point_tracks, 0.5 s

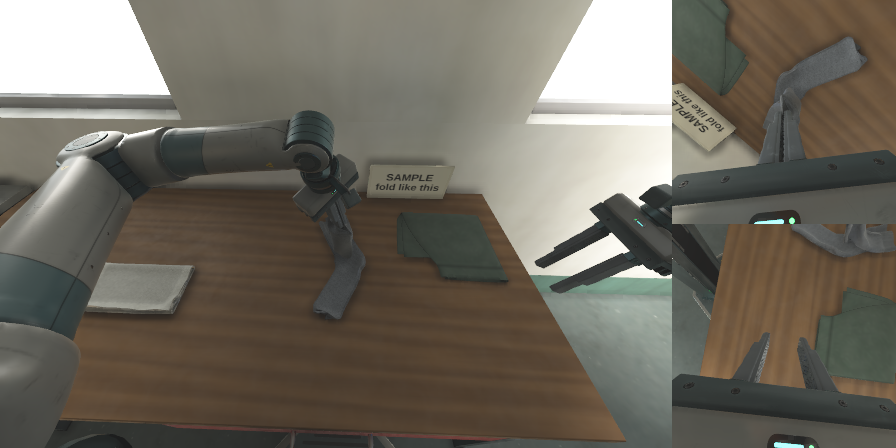R 428 100 493, -42 62 67, 4 -72 69, 46. L 9 -8 602, 18 44 88, -67 71 -21, 2. Base. Head 2 46. Camera 1446, 0 -69 -72
0: (623.2, 238.3, 0.413)
1: (561.0, 288.4, 0.470)
2: (542.2, 259.6, 0.516)
10: (328.2, 192.4, 0.496)
11: (335.4, 223.0, 0.599)
12: (341.7, 216.4, 0.604)
base: (0.000, 0.000, 0.000)
head: (0.035, 0.803)

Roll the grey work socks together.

0: (623.2, 238.4, 0.413)
1: (561.1, 288.4, 0.470)
2: (542.2, 259.6, 0.516)
10: (330.9, 206.4, 0.498)
11: (336.9, 233.9, 0.602)
12: (341.2, 227.3, 0.608)
head: (0.038, 0.804)
